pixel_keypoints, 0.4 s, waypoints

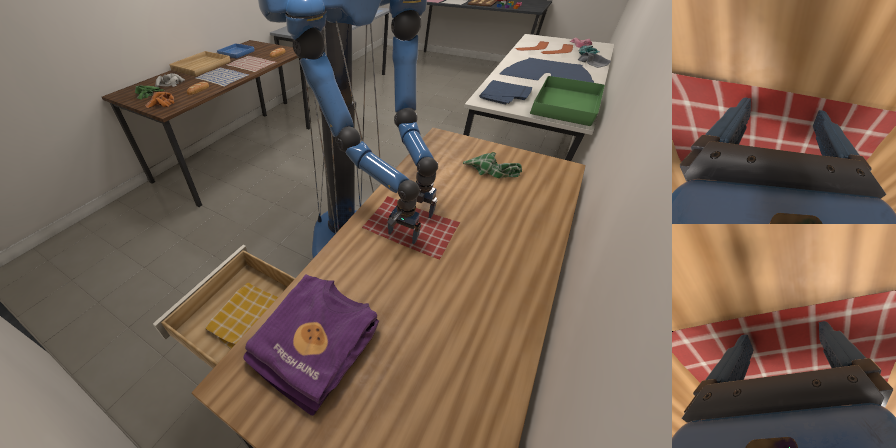R 267 44 1371, 4 73 69, -84 -35 42, 94. L 361 -57 1474, 4 73 68, 84 35 -41, 89. Base. Camera 1798, -4 -73 -68

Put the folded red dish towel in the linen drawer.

R568482501 L586446502 B500500500
